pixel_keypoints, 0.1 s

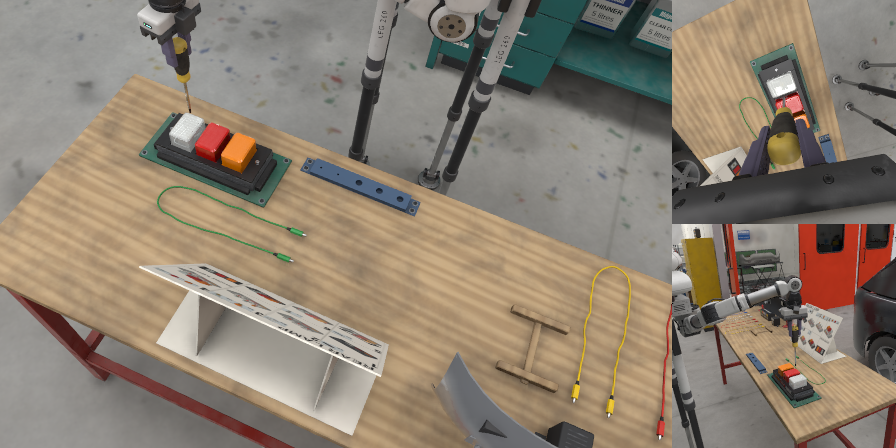R -304 -328 1096, -8 50 86, 52 -72 47, 31. Base. Camera 1106, 8 -51 -86

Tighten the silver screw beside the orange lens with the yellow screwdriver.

R358180491360268493372247491
